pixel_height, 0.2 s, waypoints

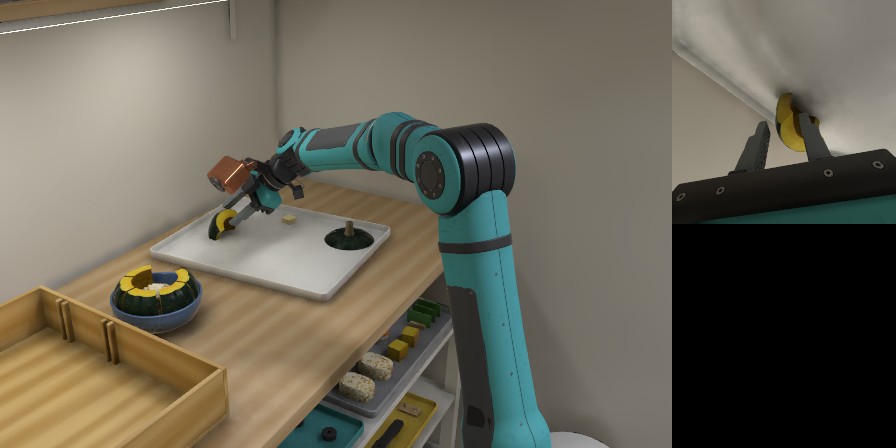R -230 617 1405, -71 69 12, 39 53 -75, 37. Base. Camera 668, 0 42 91, 100 -1 0

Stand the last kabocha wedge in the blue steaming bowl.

R226216038499499500500 B500500500
